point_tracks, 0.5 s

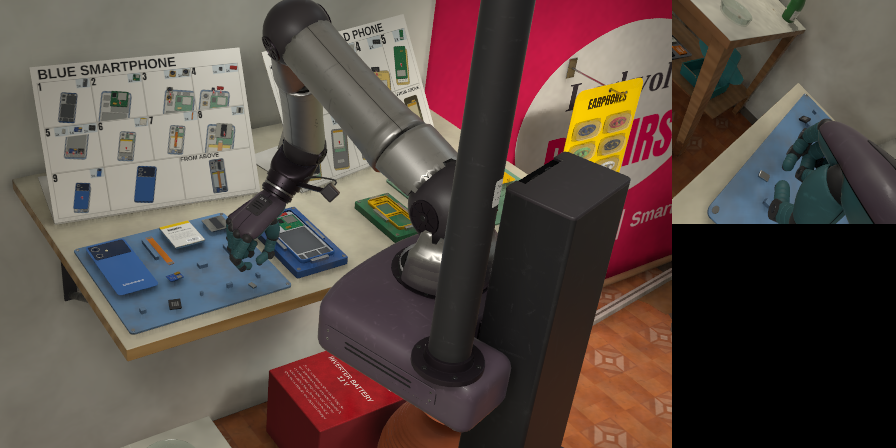R -149 79 1766, -12 86 49, -71 27 -65, 4, tips 17 33 106, 18 60 108, 6 43 74, -10 41 66, -22 39 60. Base. Camera 1042, 7 -85 -53
0: (256.8, 208.6, 1.706)
1: (256.6, 264.9, 1.773)
2: (246.4, 268.9, 1.758)
3: (0.017, 0.033, 0.106)
4: (0.018, 0.060, 0.108)
5: (0.006, 0.043, 0.074)
6: (-0.010, 0.041, 0.066)
7: (-0.022, 0.039, 0.060)
base: (0.000, 0.000, 0.000)

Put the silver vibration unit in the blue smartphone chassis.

0: (255.6, 217.7, 1.704)
1: (255.7, 273.9, 1.771)
2: (245.6, 278.0, 1.755)
4: (0.018, 0.060, 0.107)
7: (-0.021, 0.039, 0.059)
